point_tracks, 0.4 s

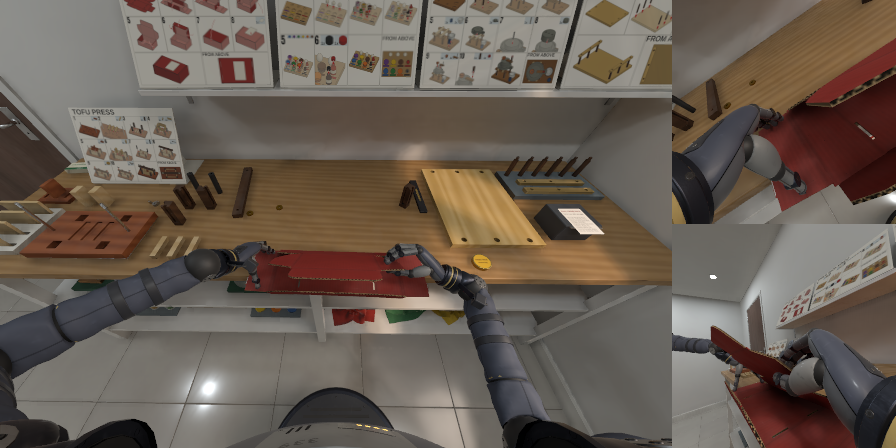R 144 109 603, -97 20 14, -22 -97 -12, 9, tips 15 35 124, 21 58 125, 4 59 125, -12 60 121, -27 61 109. L -221 134 708, 22 64 74, -16 77 -62, 96, tips 15 12 123, 21 -106 124, 4 -105 126, -13 -107 122, -28 -104 102. Base. Head 0 48. Camera 1472, 0 -67 -74
0: (436.5, 256.1, 0.586)
1: (390.5, 269.3, 0.605)
2: (388.4, 259.1, 0.601)
3: (0.015, 0.035, 0.124)
4: (0.021, 0.058, 0.125)
5: (0.004, 0.059, 0.125)
6: (-0.012, 0.060, 0.121)
7: (-0.027, 0.061, 0.109)
10: (243.7, 244.3, 0.619)
11: (256.6, 283.8, 0.672)
12: (269.8, 250.5, 0.744)
13: (0.015, 0.012, 0.123)
14: (0.021, -0.106, 0.124)
15: (0.004, -0.105, 0.126)
16: (-0.013, -0.107, 0.122)
17: (-0.028, -0.104, 0.102)
base: (0.000, 0.000, 0.000)
head: (0.002, 0.839)

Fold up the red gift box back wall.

0: (434.0, 231.9, 0.606)
1: (388.5, 239.2, 0.612)
2: (387.5, 229.5, 0.622)
4: (0.021, 0.057, 0.125)
6: (-0.012, 0.059, 0.121)
10: (245.4, 246.8, 0.632)
11: (257.5, 286.3, 0.681)
12: (270.6, 253.7, 0.755)
13: (0.015, 0.010, 0.124)
14: (0.021, -0.105, 0.124)
15: (0.001, -0.111, 0.126)
17: (-0.028, -0.104, 0.103)
head: (0.005, 0.838)
